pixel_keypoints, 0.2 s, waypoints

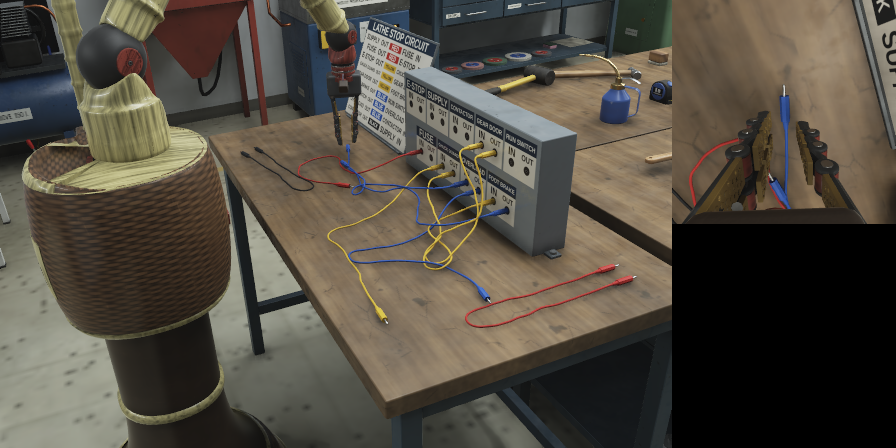R 30 -249 1856, 6 88 47, 100 -7 0, 26. Base. Camera 716, -7 -88 -47

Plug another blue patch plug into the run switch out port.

R508317508503379508519377508 B500500500
